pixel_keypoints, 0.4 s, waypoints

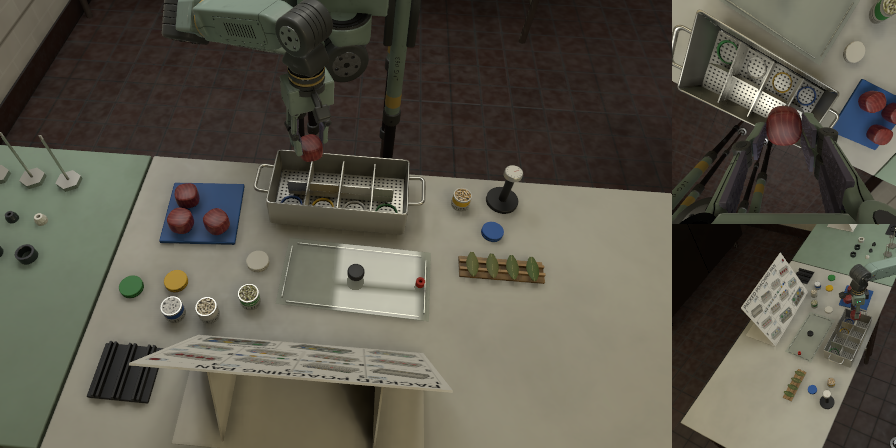R -51 -168 1028, 0 57 82, -93 31 -22, 44. Base. Camera 933, 0 -57 -82

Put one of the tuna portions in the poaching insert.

R514307514521365518503388508 B500500500
